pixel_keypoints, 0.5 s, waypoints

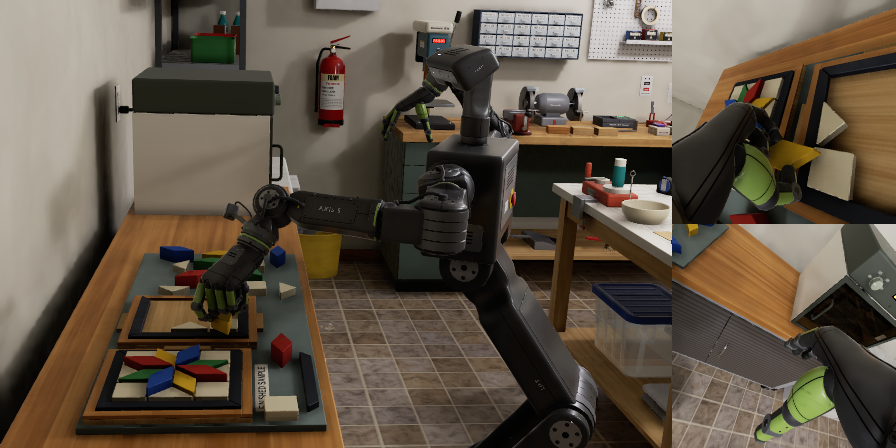R 195 -235 2320, -3 97 25, -100 -4 5, 96, tips 15 -12 123, 21 106 124, 4 106 125, -13 107 122, -28 104 102. L -201 170 1502, -3 97 24, 71 -15 69, 18, tips 17 -24 106, 17 -69 108, 6 -45 63, -10 -42 56, -22 -42 51. Base. Camera 615, 4 -97 -25

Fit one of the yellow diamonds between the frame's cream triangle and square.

R573303500t500500500 L364535542368626538359632544t500493498i501507498m500500500r500500500l500500500 B500500500
